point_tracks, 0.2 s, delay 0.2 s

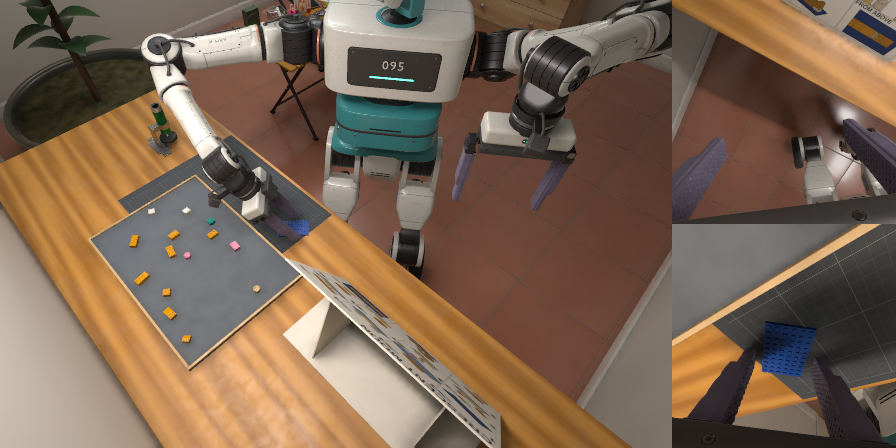R -107 2 1061, 53 49 69, -6 -80 60, 62. L 289 -49 747, 0 60 80, -99 -12 9, 128. Base. Camera 1665, 0 -60 -80
0: (262.5, 199.0, 0.978)
1: (293.0, 236.7, 1.037)
2: (293.1, 211.2, 1.086)
10: (518.6, 145.8, 0.651)
11: (453.5, 191.1, 0.754)
12: (537.6, 200.7, 0.740)
base: (0.000, 0.000, 0.000)

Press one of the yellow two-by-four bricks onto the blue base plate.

0: (252.9, 191.3, 0.954)
1: (280.9, 233.0, 1.012)
2: (284.8, 207.1, 1.061)
